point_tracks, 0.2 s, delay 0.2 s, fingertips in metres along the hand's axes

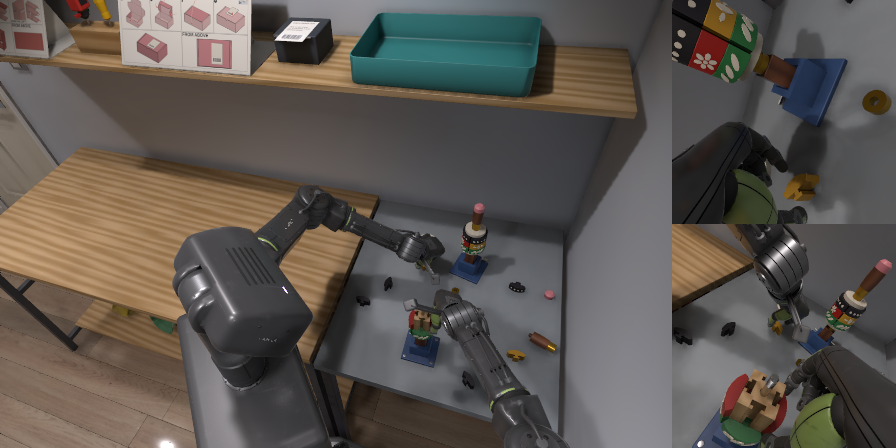R 242 238 1090, -11 64 76, 27 -72 64, 27, tips 15 17 125, 15 75 125, 6 44 72, -10 40 65, -21 39 58. L 280 118 1368, -7 45 89, -85 44 -29, 24, tips 15 -19 125, 15 -74 125, 6 -43 75, -10 -40 66, -21 -39 60. Base. Camera 1889, -11 -69 -72
0: (447.2, 293.9, 0.999)
1: (431.5, 327.3, 1.075)
2: (433.8, 310.9, 1.105)
3 thumb: (0.015, 0.017, 0.125)
4 index: (0.015, 0.075, 0.125)
5 middle: (0.006, 0.044, 0.072)
6 ring: (-0.010, 0.040, 0.065)
7 little: (-0.021, 0.039, 0.058)
10: (435.7, 245.2, 1.261)
11: (419.5, 264.2, 1.361)
12: (430.8, 257.6, 1.374)
13 thumb: (0.015, -0.019, 0.125)
14 index: (0.015, -0.074, 0.125)
15 middle: (0.006, -0.043, 0.075)
16 ring: (-0.010, -0.040, 0.066)
17 little: (-0.021, -0.039, 0.060)
base: (0.000, 0.000, 0.000)

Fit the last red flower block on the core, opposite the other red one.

0: (447.2, 294.0, 0.999)
1: (431.6, 327.0, 1.076)
2: (433.8, 311.4, 1.105)
3 thumb: (0.015, 0.019, 0.125)
4 index: (0.015, 0.073, 0.125)
5 middle: (0.006, 0.044, 0.073)
6 ring: (-0.010, 0.040, 0.064)
7 little: (-0.021, 0.039, 0.059)
10: (435.6, 248.5, 1.271)
11: (420.0, 266.7, 1.372)
12: (430.4, 260.8, 1.384)
13 thumb: (0.015, -0.022, 0.125)
14 index: (0.015, -0.073, 0.125)
15 middle: (0.006, -0.044, 0.074)
